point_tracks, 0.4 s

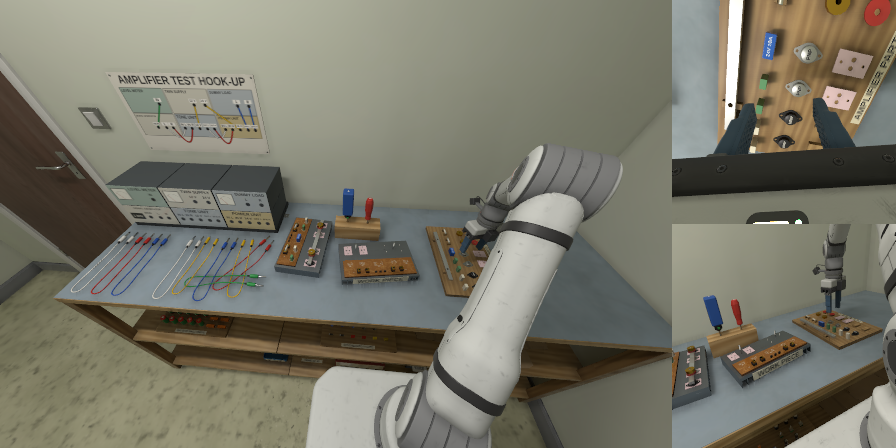R 486 85 803, -1 73 68, 98 -14 16, 56. Base. Camera 717, 0 -73 -68
0: (486.0, 222.0, 0.721)
1: (461.1, 248.4, 0.797)
2: (479.8, 245.0, 0.809)
base: (0.000, 0.000, 0.000)

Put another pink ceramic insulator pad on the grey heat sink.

0: (507.3, 229.9, 0.732)
1: (479.2, 252.9, 0.815)
2: (500.9, 254.1, 0.811)
